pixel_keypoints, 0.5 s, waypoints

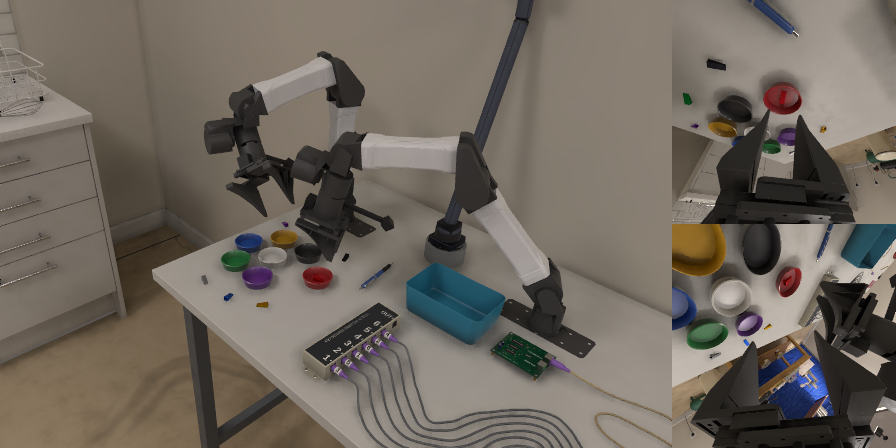R -134 -42 1270, 31 93 -22, 85 -37 -38, 75. L -7 63 1215, -29 79 55, -28 48 -83, 36. Camera 760, 4 -86 -51

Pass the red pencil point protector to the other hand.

R427402500426482499457461501 L519474494499550492506529496
